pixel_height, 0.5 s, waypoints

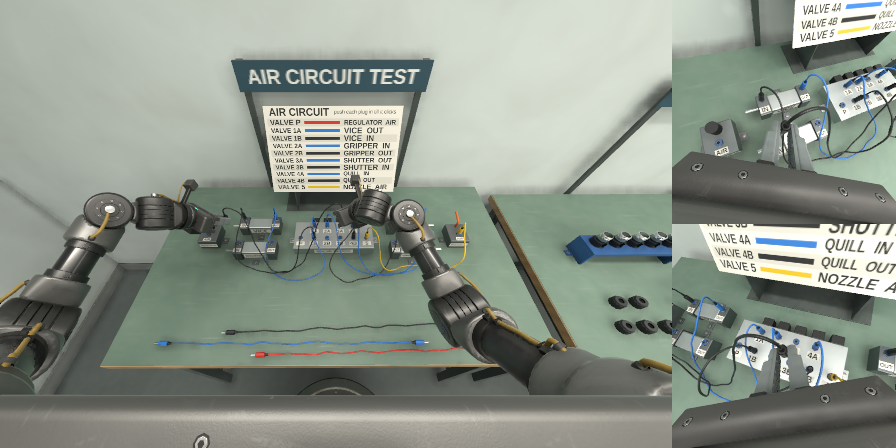R 24 596 509, -32 77 56, 87 0 49, 12. L -351 591 484, 34 77 55, 85 -1 -52, 12. Base. Head 0 52. Camera 775, 0 78 62, 100 0 0

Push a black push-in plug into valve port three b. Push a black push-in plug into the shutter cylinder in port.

R342222138500500500488 L227227143500500500488 B500500500
